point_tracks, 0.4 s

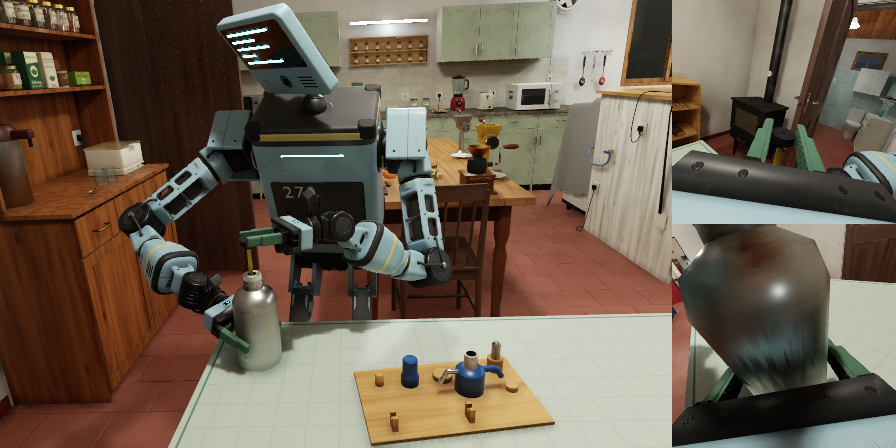R -166 244 1019, 82 42 -39, -53 29 -80, 96. L -179 31 951, -86 12 -50, -52 -25 82, 30. Base. Camera 610, -4 -95 -31
0: (220.3, 307.5, 1.066)
1: (276.3, 322.1, 1.065)
2: (241.6, 347.3, 0.973)
10: (299.8, 230.5, 1.011)
11: (243.2, 234.7, 0.972)
12: (252.1, 241.3, 0.930)
base: (0.000, 0.000, 0.000)

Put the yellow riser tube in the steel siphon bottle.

0: (220.4, 307.4, 1.066)
1: (274.2, 323.7, 1.059)
2: (244.2, 345.4, 0.979)
10: (300.8, 249.2, 1.025)
11: (245.9, 254.7, 0.981)
12: (252.9, 260.6, 0.948)
